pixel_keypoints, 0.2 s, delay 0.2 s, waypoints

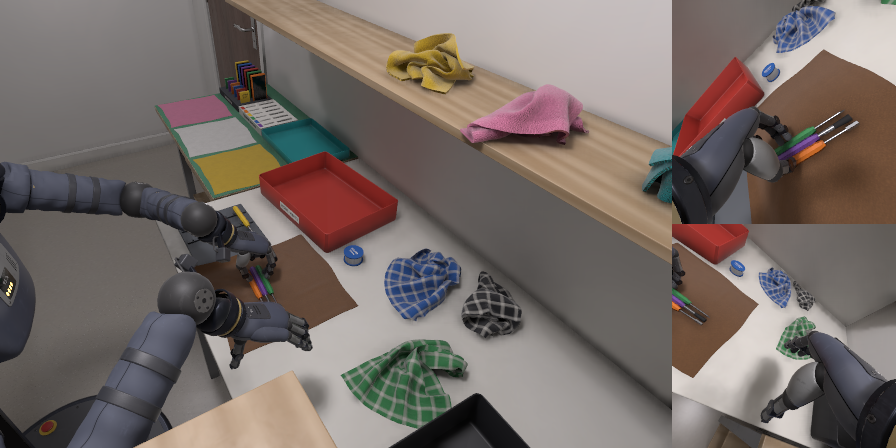R -117 214 751, -2 78 62, 87 -29 39, 96, tips 15 -12 123, 21 106 124, 4 106 125, -13 107 122, -28 104 102. L -190 123 1060, -2 78 62, -89 27 -37, 26, tips 14 -26 124, 24 -67 126, 7 -67 125, -10 -40 64, -22 -39 57. Base. Camera 1588, 1 -78 -62

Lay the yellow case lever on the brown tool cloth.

R425614500 L417517499411578498431568500t500500500i500500500m500500500r500500501l500500501
